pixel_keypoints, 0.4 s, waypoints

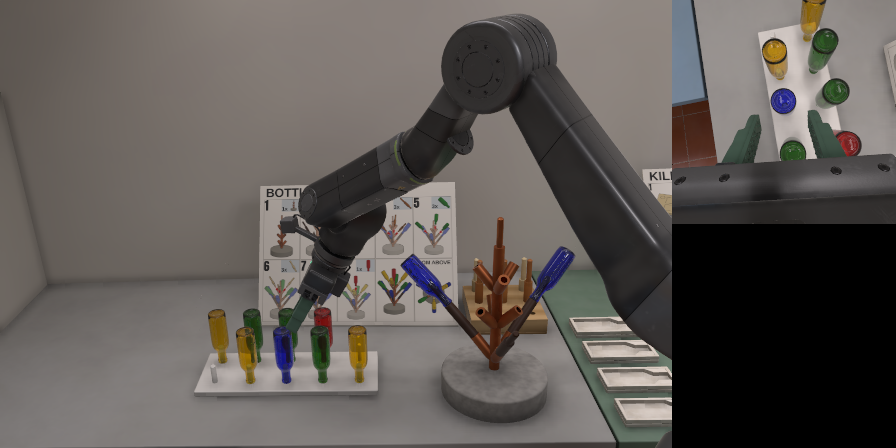R -66 159 1128, -44 80 40, 16 -37 91, 50. Base. Camera 712, -5 -93 -37

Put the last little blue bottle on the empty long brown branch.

R475600524 B500500500
